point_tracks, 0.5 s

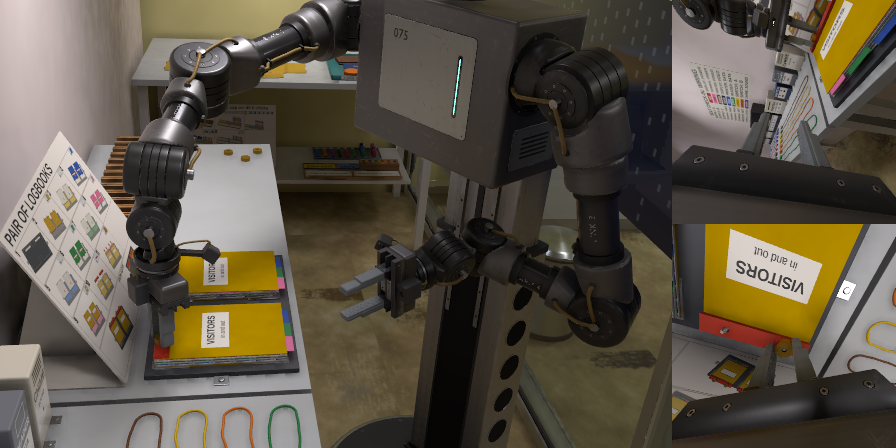R -278 176 1192, -5 89 46, 62 39 -68, 23. L 21 123 1182, -82 31 -48, 3 86 50, 40. Base. Camera 1616, 5 -89 -46
0: (157.1, 268.7, 1.137)
1: (155.2, 326.3, 1.207)
2: (167.6, 339.6, 1.177)
10: (406.8, 274.4, 1.239)
11: (348.8, 315.5, 1.197)
12: (347.9, 285.0, 1.167)
base: (0.000, 0.000, 0.000)

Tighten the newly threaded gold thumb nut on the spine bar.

0: (156.9, 268.9, 1.136)
1: (158.3, 322.8, 1.216)
2: (164.4, 343.6, 1.168)
10: (406.8, 274.5, 1.239)
11: (348.8, 315.6, 1.197)
12: (347.9, 285.0, 1.167)
